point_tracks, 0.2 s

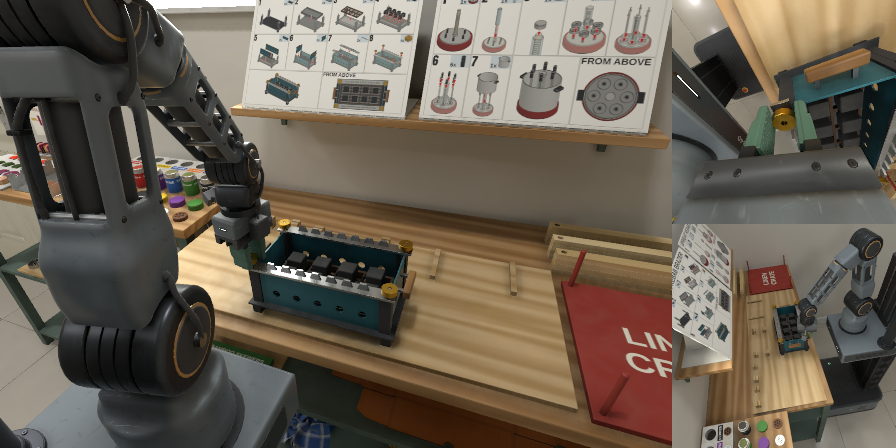R -164 61 699, 3 85 52, 50 -46 73, 27. Base. Camera 560, -3 -85 -52
0: (238.5, 199.1, 0.636)
1: (240.2, 261.7, 0.682)
2: (256.9, 248.7, 0.716)
base: (0.000, 0.000, 0.000)

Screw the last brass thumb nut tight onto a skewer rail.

0: (238.8, 199.4, 0.636)
1: (239.9, 258.6, 0.690)
2: (258.1, 252.3, 0.706)
base: (0.000, 0.000, -0.001)
